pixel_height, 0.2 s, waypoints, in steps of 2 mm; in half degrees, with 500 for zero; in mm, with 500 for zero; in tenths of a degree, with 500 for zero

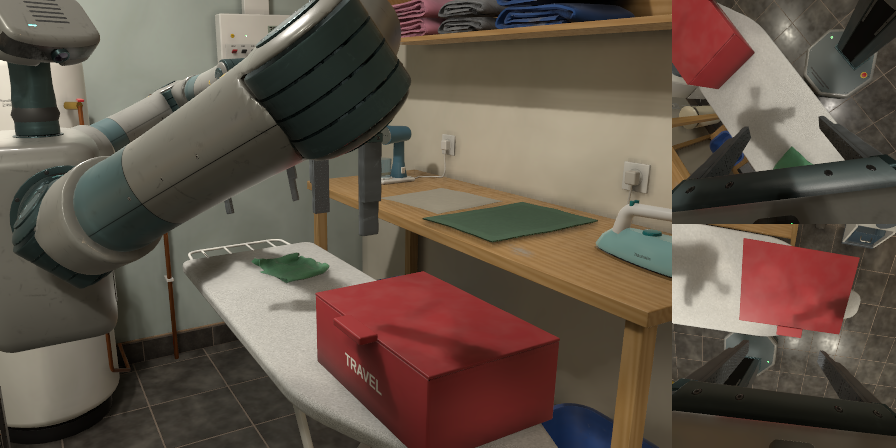R 7 197 798, 0 100 0, 46 0 -89, 128. L -155 267 1201, 18 96 -20, -98 19 4, 127. Base. Camera 1369, 0 25 97, 100 2 0

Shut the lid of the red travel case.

done
